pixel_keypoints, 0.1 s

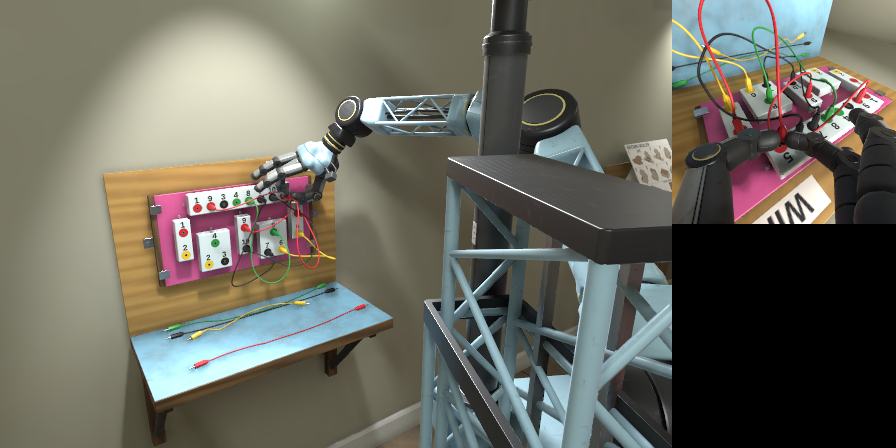R -131 -75 1216, -66 69 30, -70 -41 -58, 4, tips 0 -17 159, 30 93 176, 0 10 161, -30 93 177. Base. Camera 1342, -1 -96 -29

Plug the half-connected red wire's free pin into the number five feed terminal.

R479408501453459499448455503t500515491i500501500m500477484r500501499 B500500500
